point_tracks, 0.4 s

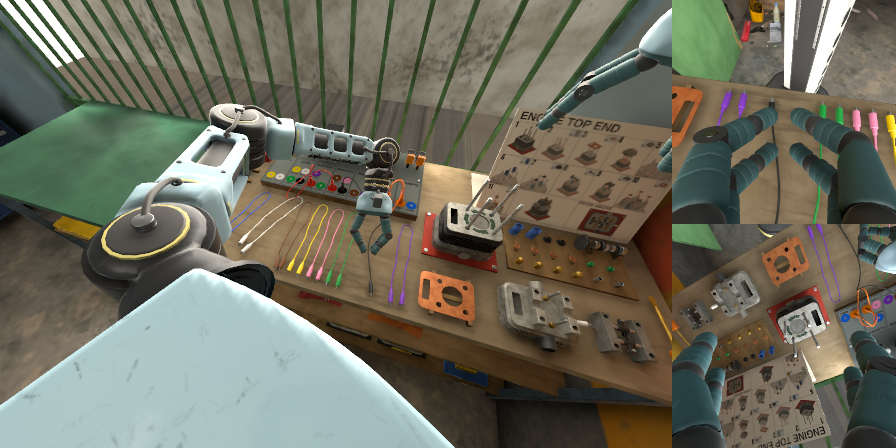R 354 -119 298, 0 59 81, -74 -55 40, 112, tips 19 -66 131, 19 66 131, -19 66 131, -19 -66 131. L 80 56 561, -11 99 11, -99 -12 9, 10, tips 19 13 131, 19 -13 131, -19 -13 131, -19 13 131. Base. Head 43 54. Camera 1400, 0 -59 -81
0: (737.0, 7.3, 0.202)
1: (674.0, 153.2, 0.272)
2: (550.5, 113.8, 0.325)
3: (0.019, -0.066, 0.131)
4: (0.019, 0.066, 0.131)
5: (-0.019, 0.066, 0.131)
6: (-0.019, -0.066, 0.131)
10: (374.2, 196.7, 0.548)
11: (361.8, 244.9, 0.562)
12: (373.9, 246.5, 0.560)
13: (0.019, 0.013, 0.131)
14: (0.019, -0.013, 0.131)
15: (-0.019, -0.013, 0.131)
16: (-0.019, 0.013, 0.131)
base: (0.000, 0.000, 0.000)
head: (0.744, 0.938)

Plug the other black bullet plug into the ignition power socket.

0: (736.8, 7.1, 0.202)
1: (674.0, 153.0, 0.272)
2: (550.4, 113.7, 0.325)
10: (375.4, 215.0, 0.551)
11: (367.5, 264.9, 0.547)
12: (380.1, 265.4, 0.546)
